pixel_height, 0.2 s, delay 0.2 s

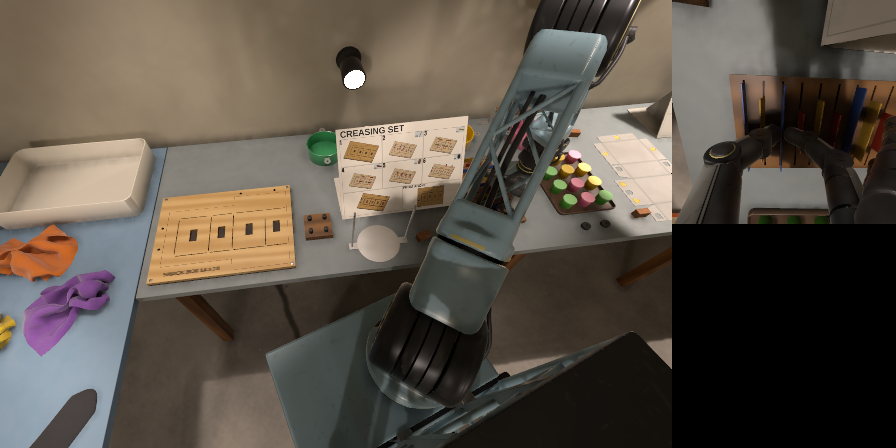R 557 880 675, -1 100 4, -18 -4 98, 2, tips 0 -15 176, 30 125 157, 0 10 176, -30 125 157. Base. Head -25 56. Camera 923, 0 83 55, 100 0 0

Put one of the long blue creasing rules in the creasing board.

R498202041500500500498t500505498i500497503m500496498r500497503 B500500500
